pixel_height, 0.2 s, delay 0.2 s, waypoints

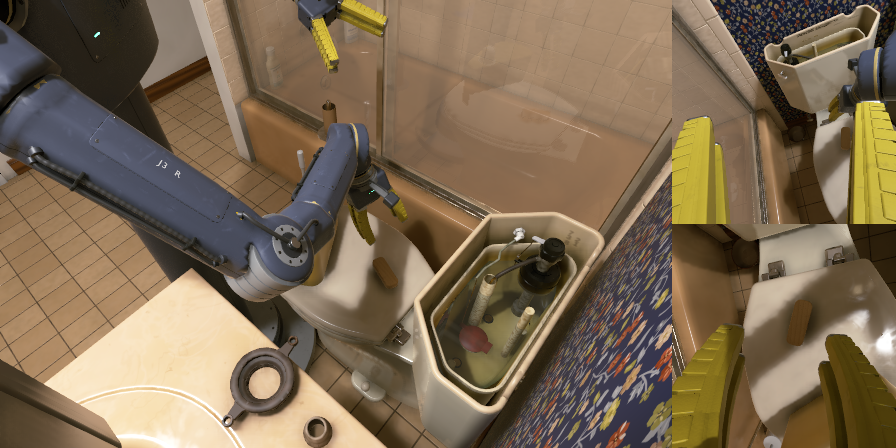R 59 765 621, 32 94 -13, -83 21 -51, 70. L 22 443 842, 64 43 -64, -76 21 -62, 110. Camera 978, -5 77 64, 100 7 0

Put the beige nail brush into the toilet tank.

R383246133500500500501
